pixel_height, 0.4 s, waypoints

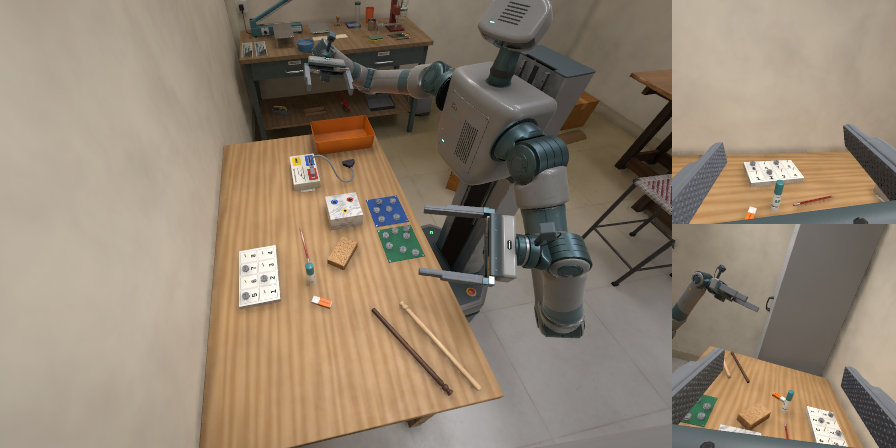R -29 464 985, 11 7 -99, -98 -18 -12, 128. L 183 513 390, -97 7 22, 18 -34 92, 128. Base. Camera 864, -2 76 65, 100 2 0

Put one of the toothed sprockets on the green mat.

R328055498500500500500 L438207450500500500500
